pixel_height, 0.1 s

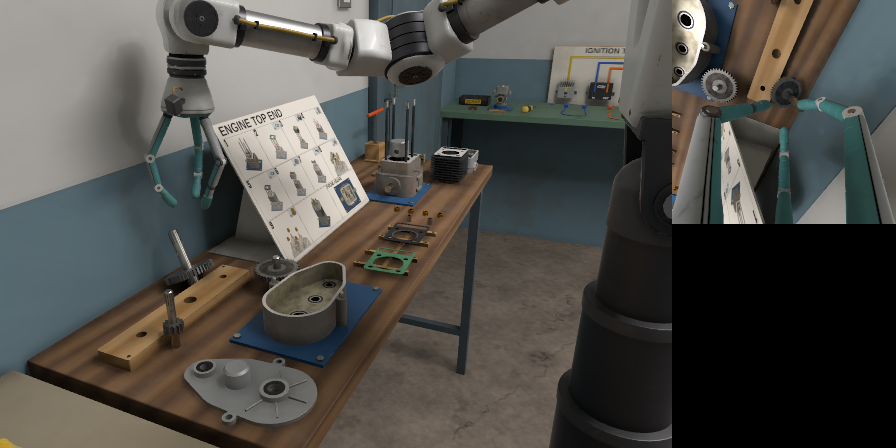R -252 288 853, -8 100 -1, -87 -7 49, 48, tips 0 -30 200, 26 15 200, -26 15 199. Base. Camera 451, -1 37 93, 100 1 0

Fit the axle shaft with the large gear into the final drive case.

R180205146500496501499t500500500i499501500m500500500 B500500500
